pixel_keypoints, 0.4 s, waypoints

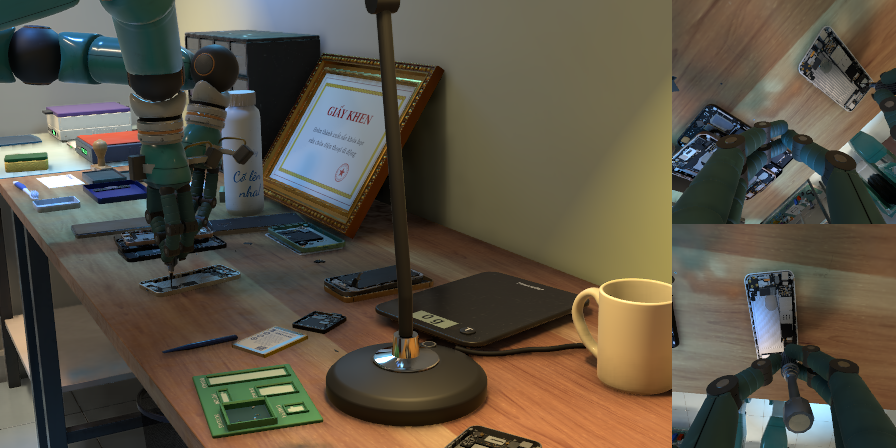R -223 34 1246, 3 97 25, 58 19 -79, 4, tips 0 -10 145, 12 9 146, -12 13 146. L -223 -1 1384, -18 98 1, -34 -5 -94, 0, tips 0 6 145, 12 -4 146, -12 -3 146. Base. Camera 391, -2 -97 -25

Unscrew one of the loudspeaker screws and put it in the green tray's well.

R328408500332536499337541502t500516493i500495498m500482492 L365380500t500498499i500502499m500502500 B500500500
